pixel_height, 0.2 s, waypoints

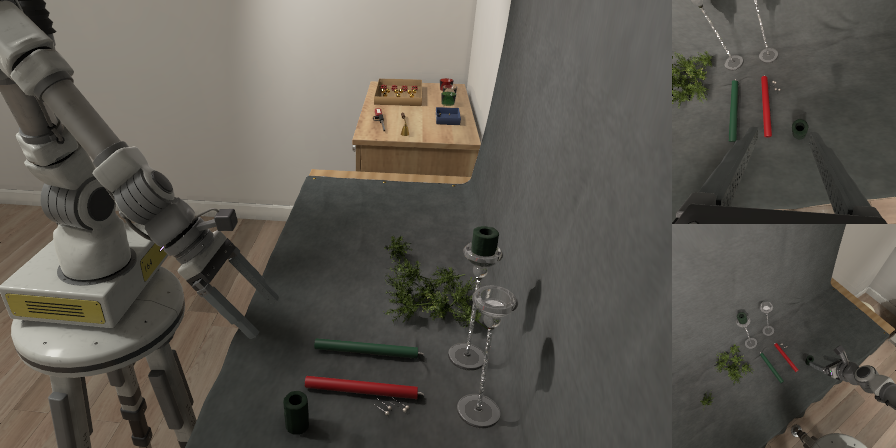R -121 521 639, 61 78 -9, -32 14 -94, 64. Camera 729, 0 50 87, 100 1 0

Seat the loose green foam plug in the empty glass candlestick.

R262324186498510507500
